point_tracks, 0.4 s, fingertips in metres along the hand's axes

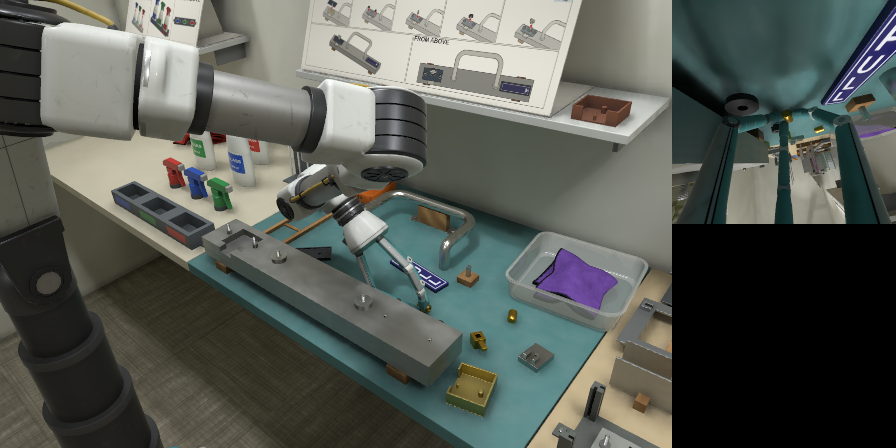R 156 150 991, 61 80 -3, 79 -60 -10, 11, tips 0 -8 201, 16 11 201, -8 4 200. Base. Camera 672, -8 -85 -52
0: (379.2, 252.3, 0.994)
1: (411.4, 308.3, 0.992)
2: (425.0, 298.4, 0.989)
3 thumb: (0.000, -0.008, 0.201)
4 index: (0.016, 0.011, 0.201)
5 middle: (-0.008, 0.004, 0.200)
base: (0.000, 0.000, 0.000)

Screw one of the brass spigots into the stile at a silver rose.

0: (379.5, 252.7, 0.994)
1: (414.2, 306.9, 0.992)
2: (422.8, 300.6, 0.990)
3 thumb: (0.000, -0.002, 0.199)
4 index: (0.010, 0.001, 0.198)
